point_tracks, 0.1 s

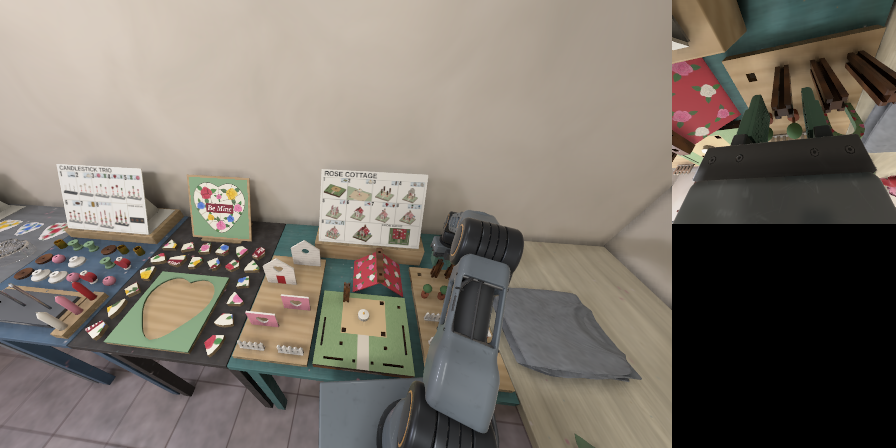R 401 140 858, 0 75 66, 99 7 -8, 42. Base. Camera 766, 0 -75 -66
0: (450.3, 237.4, 0.778)
1: (431.5, 259.0, 0.860)
2: (448.2, 260.3, 0.855)
base: (0.000, 0.000, 0.000)

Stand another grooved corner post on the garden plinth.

0: (448.6, 241.1, 0.791)
1: (433.9, 262.4, 0.872)
2: (442.8, 263.1, 0.869)
